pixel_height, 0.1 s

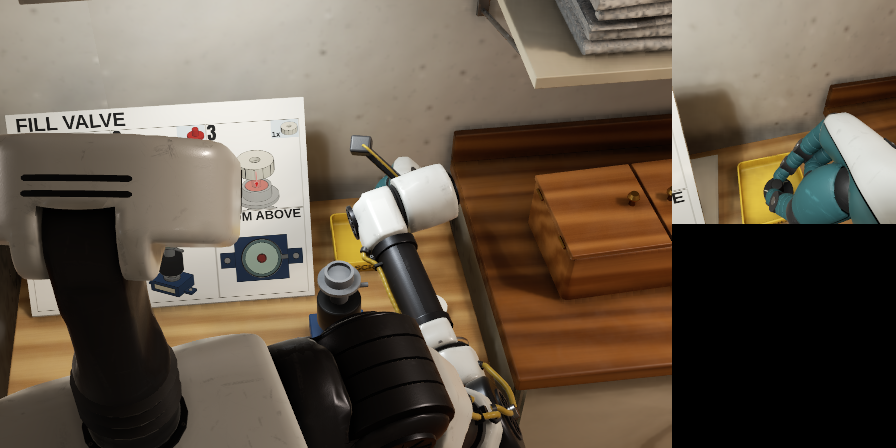R 53 1035 1067, -49 84 25, 44 -1 90, 1, tips 15 35 124, 16 57 126, 7 45 63, -10 43 56, -22 42 50. Base. Camera 1187, 0 71 70, 100 0 0

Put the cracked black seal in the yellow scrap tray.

R377201121498487494499t500508498i501492497m500499500r500499500l500500500 B500500500
